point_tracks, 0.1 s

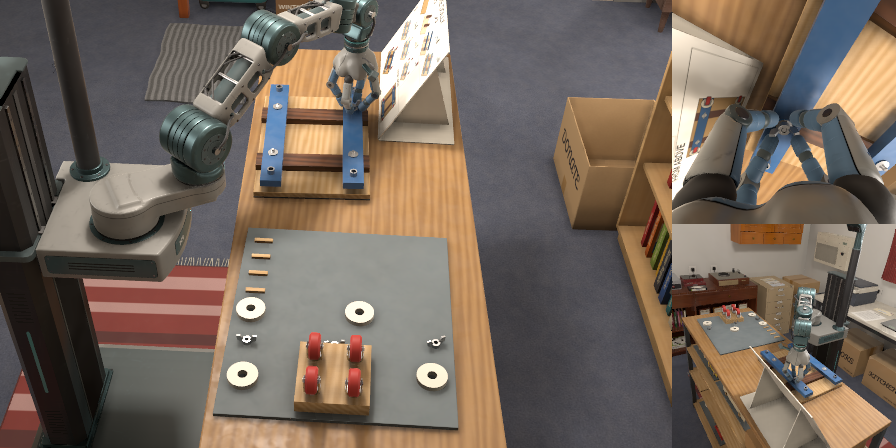R 44 -305 2197, -3 74 67, -94 -25 24, 31, tips 0 -23 158, 24 0 157, 0 27 157, -24 0 158. Base. Camera 1308, 2 -75 -67
0: (354.6, 60.3, 2.117)
1: (362.1, 103.9, 2.191)
2: (343.1, 99.5, 2.204)
3: (0.000, -0.023, 0.158)
4: (0.024, 0.000, 0.157)
5: (0.000, 0.027, 0.157)
6: (-0.024, 0.000, 0.158)
base: (0.000, 0.000, 0.000)

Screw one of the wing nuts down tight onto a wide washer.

0: (354.1, 60.2, 2.118)
1: (358.9, 104.7, 2.188)
2: (345.4, 98.5, 2.207)
3: (0.000, -0.018, 0.158)
4: (0.019, 0.000, 0.157)
5: (0.000, 0.023, 0.157)
6: (-0.019, 0.000, 0.158)
